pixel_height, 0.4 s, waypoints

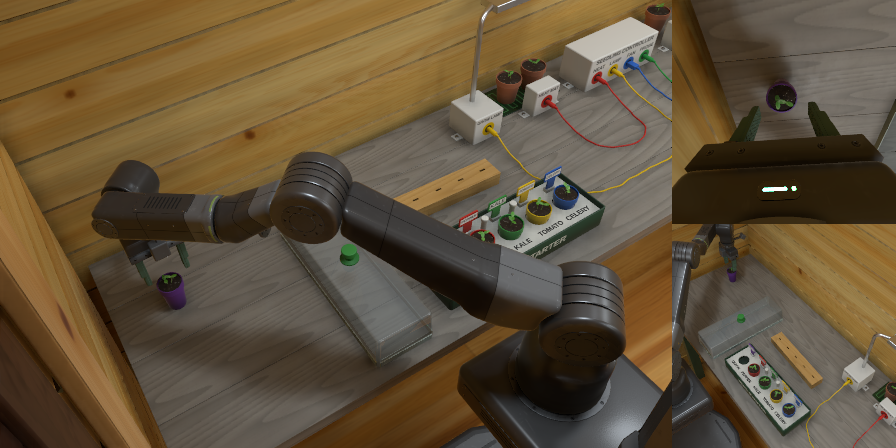R -393 964 799, 1 100 0, 85 -1 52, 68. Base. Camera 1077, -4 73 68, 100 6 0

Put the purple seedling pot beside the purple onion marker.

R162270111500500501500 B500500500
